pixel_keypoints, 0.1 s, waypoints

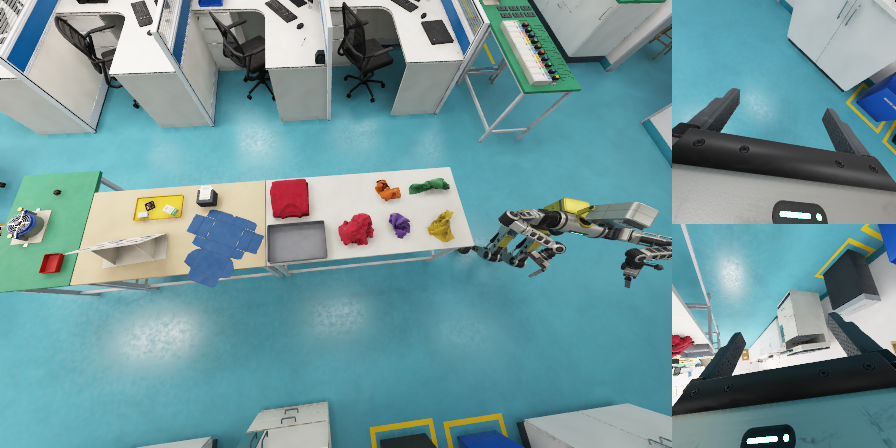R 1166 275 1454, -58 66 47, 63 73 -24, 110. L 1782 332 1406, 47 75 46, -74 62 -26, 110. Base. Camera 1682, 4 -34 -94

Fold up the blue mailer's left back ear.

R704547500676552500693576500 L795561499788592500797570500 B519500487
